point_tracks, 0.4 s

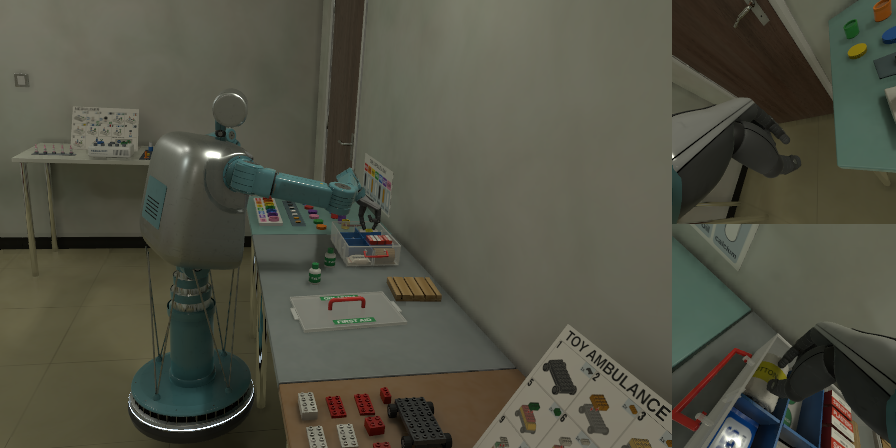R 131 10 2112, -6 95 30, 98 0 22, 12, tips 15 28 124, 15 66 126, 6 43 74. L -456 -258 2688, -6 95 30, -67 19 -72, 12, tips 15 -28 124, 15 -66 126, 6 -43 74. Base. Camera 1482, 7 -95 -30
0: (370.5, 196.2, 2.076)
1: (364.1, 225.5, 2.108)
2: (371.9, 225.5, 2.115)
3: (0.015, 0.028, 0.124)
4: (0.015, 0.066, 0.126)
5: (0.006, 0.043, 0.074)
10: (244.9, 148.2, 2.651)
11: (242.1, 172.2, 2.676)
12: (247.2, 171.5, 2.699)
13: (0.015, -0.028, 0.124)
14: (0.015, -0.066, 0.126)
15: (0.006, -0.043, 0.074)
base: (0.000, 0.000, 0.000)

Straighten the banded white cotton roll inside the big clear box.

0: (370.4, 195.0, 2.077)
1: (364.0, 224.3, 2.109)
2: (371.8, 224.2, 2.116)
4: (0.015, 0.066, 0.125)
10: (244.9, 148.2, 2.652)
11: (242.2, 172.2, 2.676)
12: (247.2, 171.5, 2.699)
13: (0.015, -0.027, 0.124)
